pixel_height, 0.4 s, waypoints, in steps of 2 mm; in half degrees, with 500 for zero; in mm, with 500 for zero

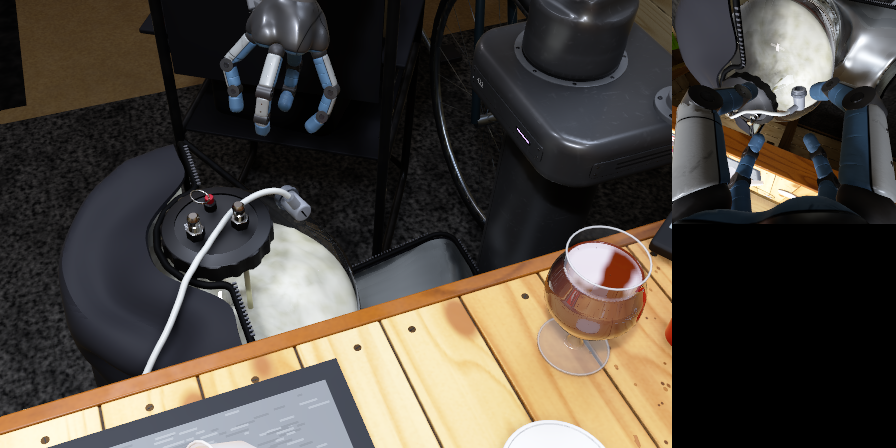R -74 643 787, -18 93 -33, 96 10 -27, 83, tips 0 -50 147, 49 0 146, 0 49 147, -49 0 147. Camera 1517, 0 74 68, 100 -1 0

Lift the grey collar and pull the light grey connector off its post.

R274101445500501500516t500492500i509500500m500508500r491500500
